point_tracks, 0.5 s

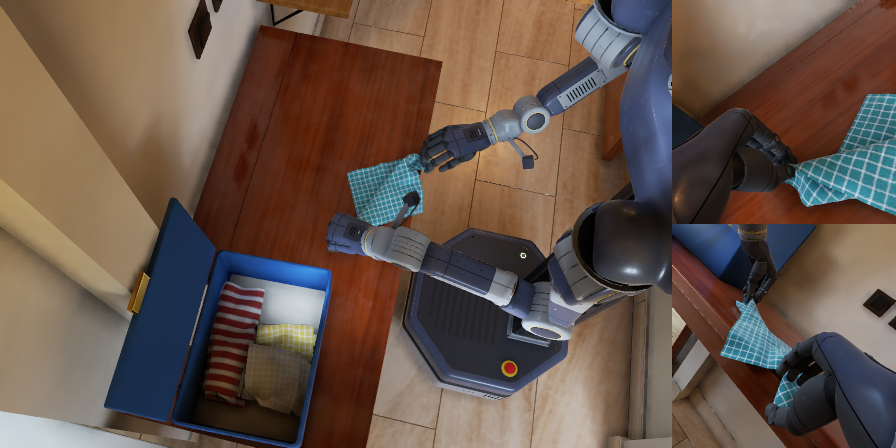R 232 -131 1374, -52 45 72, -80 2 -60, 36, tips 15 21 125, 21 72 125, 4 73 125, -12 73 122, -28 75 109. L 21 19 1290, -7 17 98, 90 43 -1, 0, tips 13 -41 125, 21 -51 126, 4 -49 126, -12 -47 122, -28 -49 109. Base. Camera 1233, 2 -37 -93
0: (470.8, 137.8, 1.287)
1: (443.5, 166.9, 1.391)
2: (426.5, 166.1, 1.357)
3: (0.015, 0.021, 0.125)
4: (0.021, 0.072, 0.125)
5: (0.004, 0.073, 0.125)
6: (-0.012, 0.073, 0.122)
7: (-0.028, 0.075, 0.109)
10: (349.8, 222.4, 1.172)
11: (348.9, 233.7, 1.290)
12: (340.5, 229.8, 1.290)
13: (0.013, -0.041, 0.125)
14: (0.021, -0.051, 0.126)
15: (0.004, -0.049, 0.126)
16: (-0.012, -0.047, 0.122)
17: (-0.028, -0.049, 0.109)
base: (0.000, 0.000, 0.000)

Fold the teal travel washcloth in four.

0: (470.9, 149.6, 1.278)
1: (442.9, 177.2, 1.382)
2: (425.2, 174.5, 1.351)
3: (0.015, 0.021, 0.124)
4: (0.021, 0.073, 0.125)
6: (-0.013, 0.073, 0.122)
10: (347.0, 221.1, 1.173)
11: (345.7, 231.4, 1.292)
12: (337.4, 227.6, 1.292)
13: (0.019, -0.075, 0.108)
14: (0.019, -0.032, 0.117)
15: (0.005, -0.038, 0.121)
16: (-0.012, -0.048, 0.122)
17: (-0.028, -0.050, 0.109)
